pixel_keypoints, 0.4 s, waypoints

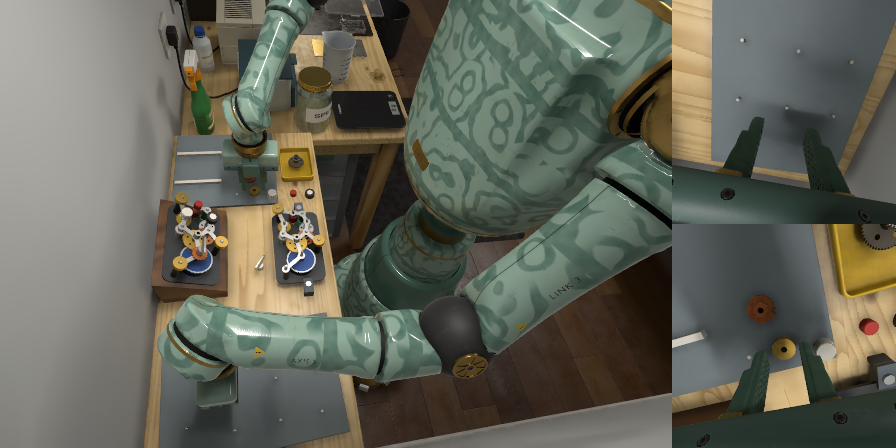R -190 -92 856, -13 54 83, 99 -1 16, 31. L -170 235 581, -12 54 83, 16 84 -52, 40. Base. Camera 731, 12 -54 -84

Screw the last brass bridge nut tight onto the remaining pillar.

R415394520408446519428447517 L380695500 B500500500
